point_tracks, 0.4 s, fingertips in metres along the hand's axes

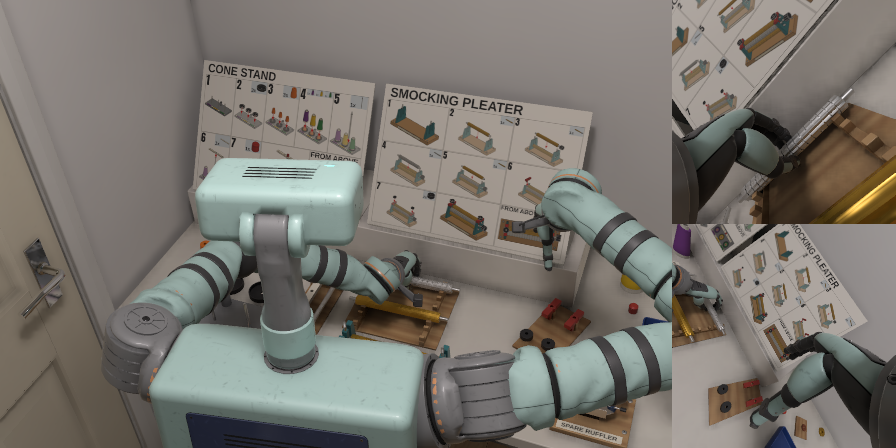R 360 38 1388, 9 77 63, 4 -63 77, 81, tips 13 -10 103, 18 89 104, 3 90 105. L 159 119 1696, 22 52 83, -34 84 -43, 15, tips 13 -26 104, 20 -54 105, 5 -54 105. Base. Camera 1998, -9 -77 -63
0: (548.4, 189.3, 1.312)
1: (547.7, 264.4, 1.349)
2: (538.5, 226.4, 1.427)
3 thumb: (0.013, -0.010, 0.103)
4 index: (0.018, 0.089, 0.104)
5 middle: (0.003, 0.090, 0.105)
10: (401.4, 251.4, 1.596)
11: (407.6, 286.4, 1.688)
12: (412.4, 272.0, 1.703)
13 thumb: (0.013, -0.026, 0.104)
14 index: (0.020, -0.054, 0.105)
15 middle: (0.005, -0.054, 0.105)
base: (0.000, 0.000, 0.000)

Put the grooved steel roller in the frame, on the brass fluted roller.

0: (548.4, 189.3, 1.313)
1: (547.7, 264.4, 1.349)
2: (538.5, 226.4, 1.427)
10: (400.9, 240.8, 1.579)
11: (408.2, 273.6, 1.674)
12: (411.0, 265.3, 1.682)
13 thumb: (0.015, -0.046, 0.097)
14 index: (0.019, -0.044, 0.102)
15 middle: (0.005, -0.044, 0.101)
